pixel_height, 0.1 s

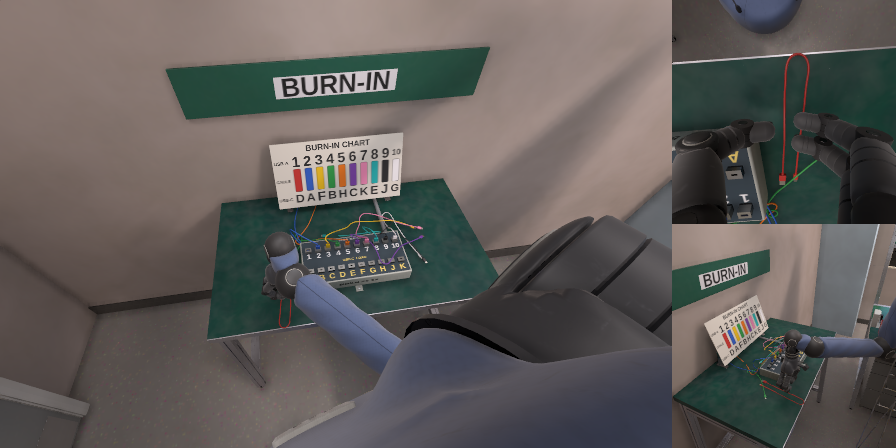R -150 898 457, -3 100 2, -100 -3 -3, 20, tips 0 -22 159, 15 21 160, -15 20 160. Base. Head -35 50. Camera 953, 0 77 64, 100 0 0

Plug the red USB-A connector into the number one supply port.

R289295036498495498499t500500500i500500500m500500500 B500500500 E501500
